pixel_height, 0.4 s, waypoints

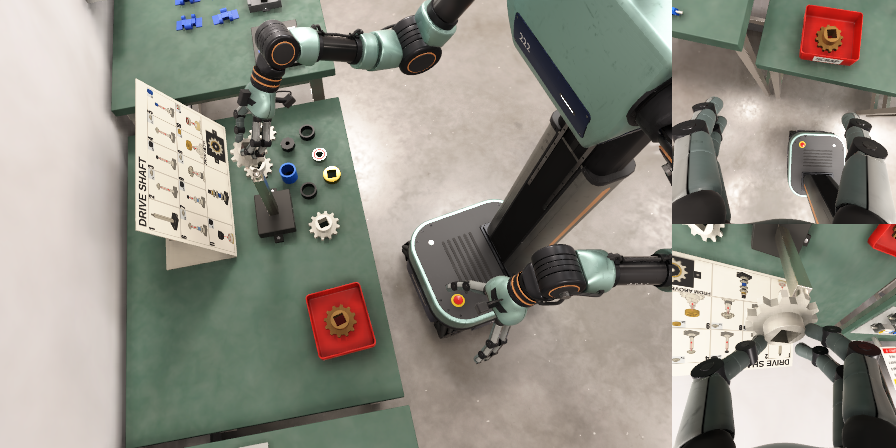R -262 854 561, -43 80 -42, 55 -14 -83, 35, tips 0 -27 145, 12 30 146, -12 20 145. L 198 951 186, -47 87 -16, -32 0 95, 126, tips 0 75 145, 12 -74 147, -12 -74 147. Base. Camera 1155, -7 92 39, 100 7 0

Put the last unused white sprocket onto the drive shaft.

R249160293500476499485t500508498i500490498m500500500 L467320203 B500500500
